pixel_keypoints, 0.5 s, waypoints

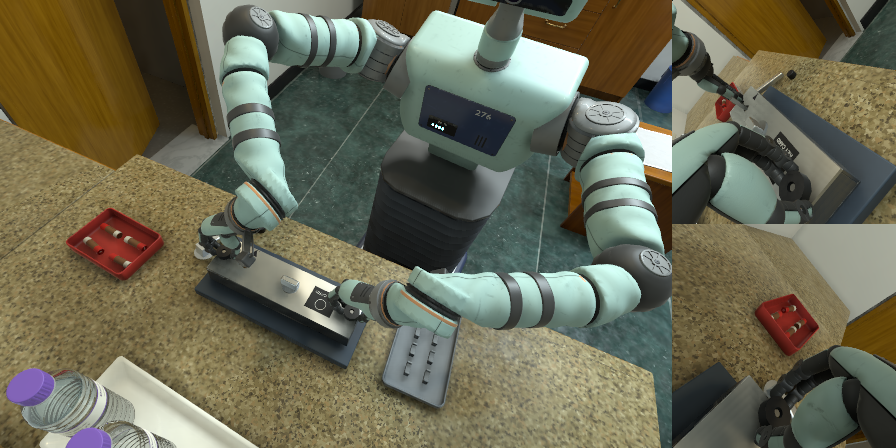R -208 51 661, -7 61 79, -94 -31 15, 24, tips 12 21 105, 20 58 105, 5 58 105. L 28 151 607, -8 61 78, 85 45 -27, 24, tips 13 -22 104, 20 -58 106, 5 -58 105. Base. Camera 646, 8 -61 -79

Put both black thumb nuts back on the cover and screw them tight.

R375476500401528522376548478t501497500i500503500m500503500 L525576501528619525502637477t500503500i500496500m500496500 B500500500
